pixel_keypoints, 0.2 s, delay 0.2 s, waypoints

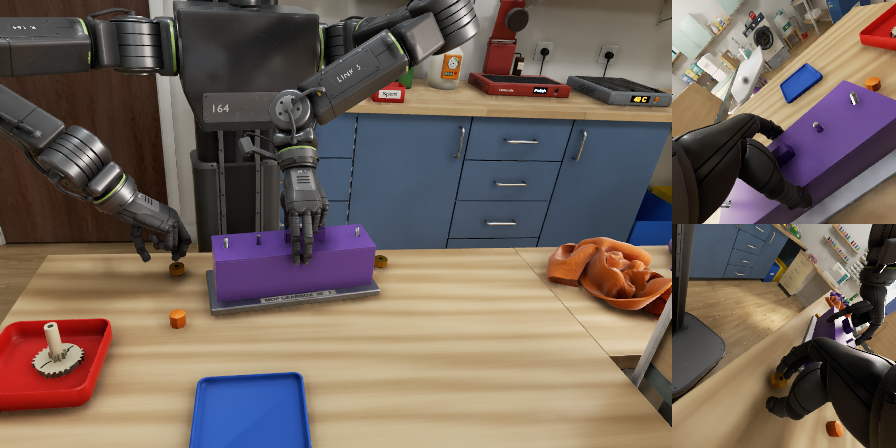R -286 49 814, -7 88 47, 95 -8 31, 32, tips 12 17 104, 20 61 105, 6 61 105, -8 34 56, -18 33 50. L -65 30 784, -8 89 45, -29 -45 84, 76, tips 13 4 104, 20 -85 105, 6 -84 105, -9 -35 48, -18 -34 43. Base. Camera 481, 7 -88 -47

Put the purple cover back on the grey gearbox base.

R318443500307545499344540501t500500500i500500500m500500500l500500499 L461422500452505502465552497t500506499i500496499m500495500r500501505l500501504 B500500500
